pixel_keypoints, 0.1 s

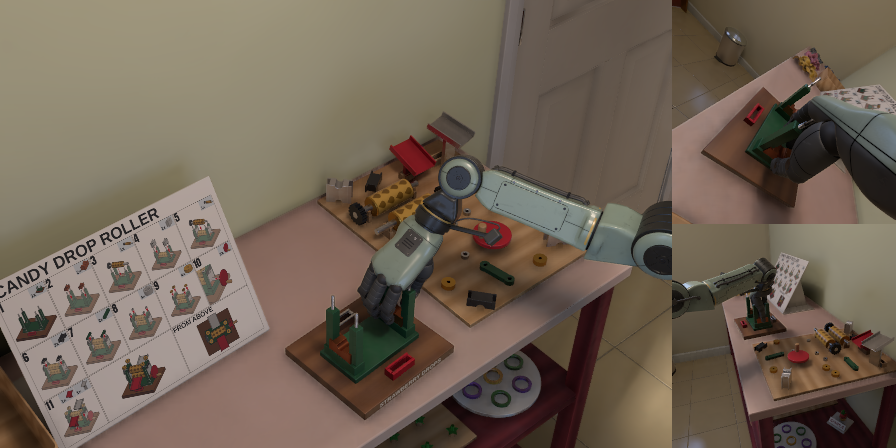R 106 145 1790, -12 70 71, -73 43 -54, 29, tips 19 33 149, 27 81 150, 5 80 149, -16 77 146. Base. Camera 1358, 0 -75 -66

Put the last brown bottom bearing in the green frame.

R571552500570610501548632499t500499500i500501500m500500500r500505500
